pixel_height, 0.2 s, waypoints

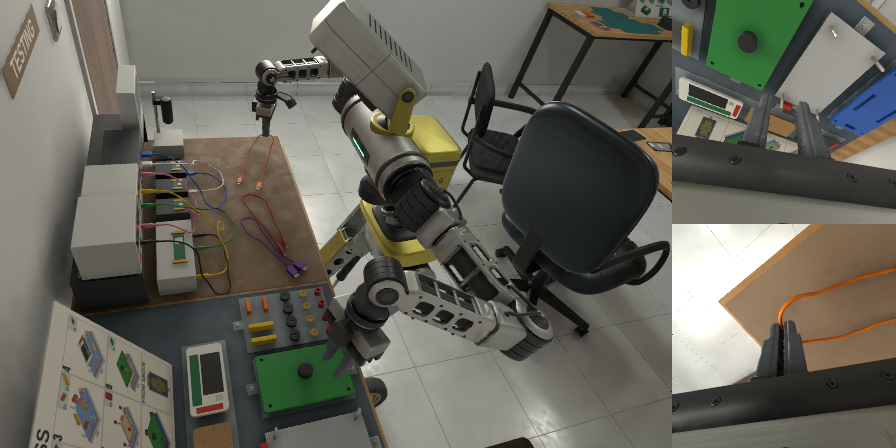R -106 848 1298, 2 100 0, -10 0 -100, 3. L 111 720 401, -22 97 -14, 54 0 -84, 26. Base. Camera 902, 11 69 72, 99 -15 0

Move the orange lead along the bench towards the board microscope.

R268135022500505502497 L334361182 B500500500
